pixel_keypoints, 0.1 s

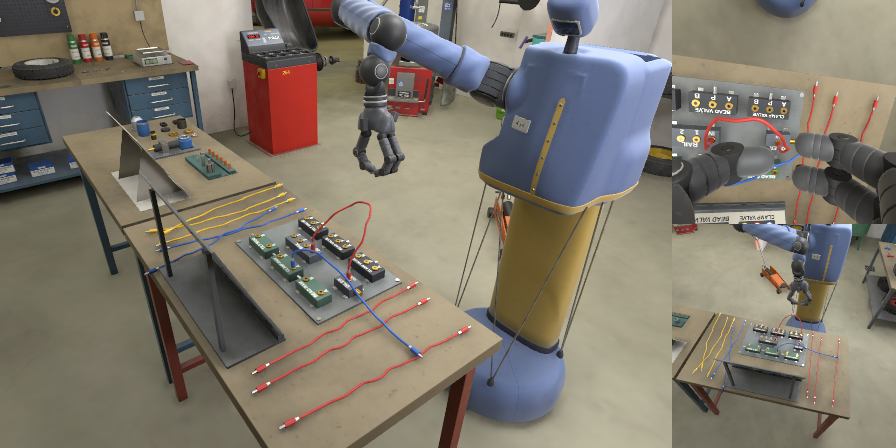R 110 -136 1239, 5 93 36, 65 24 -72, 16, tips 0 -20 158, 15 18 160, -15 18 160. Base. Camera 830, 1 -86 -51

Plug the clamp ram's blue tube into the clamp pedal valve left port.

R539359495537425493544427498t500501500i500500500m500500500 B500500500
